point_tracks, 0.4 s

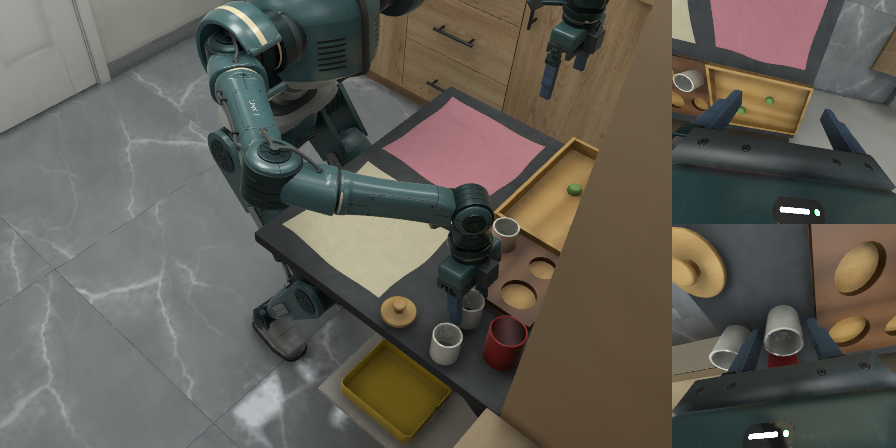R 224 135 1173, 11 75 65, 69 -53 50, 63. L 425 -274 1301, 0 67 74, 68 -54 49, 110. Base. Camera 1001, 0 -67 -74
0: (468.9, 251.4, 1.096)
1: (453.0, 317.8, 1.153)
2: (482.3, 288.9, 1.194)
10: (579.2, 19.3, 1.212)
11: (580.2, 61.6, 1.333)
12: (543.8, 92.0, 1.269)
base: (0.000, 0.000, 0.000)

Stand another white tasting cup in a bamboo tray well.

0: (468.2, 251.3, 1.096)
1: (457.0, 313.8, 1.158)
2: (478.4, 292.6, 1.188)
10: (579.1, 19.3, 1.212)
11: (580.1, 61.5, 1.333)
12: (543.7, 91.9, 1.269)
